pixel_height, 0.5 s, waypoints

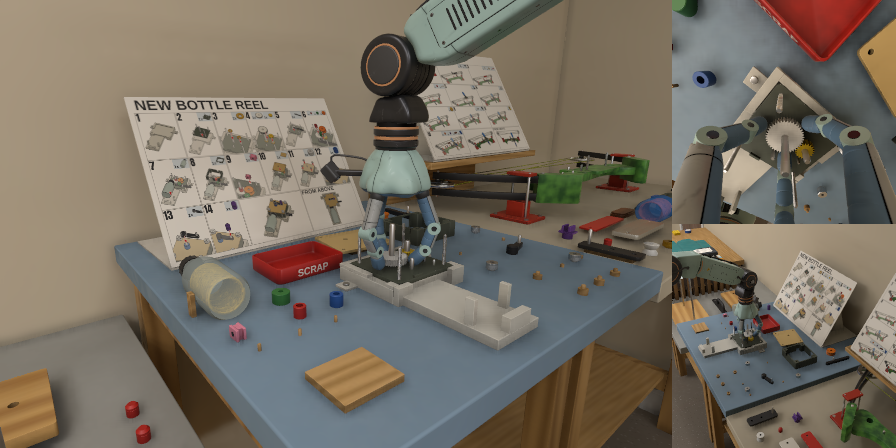R 78 201 576, -1 100 0, 67 0 74, 46, tips 0 -30 147, 28 16 147, -26 16 147. Base. Camera 243, 0 26 97, 100 1 0

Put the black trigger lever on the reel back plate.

R391236067500498499502t500498500i500500500m499501500
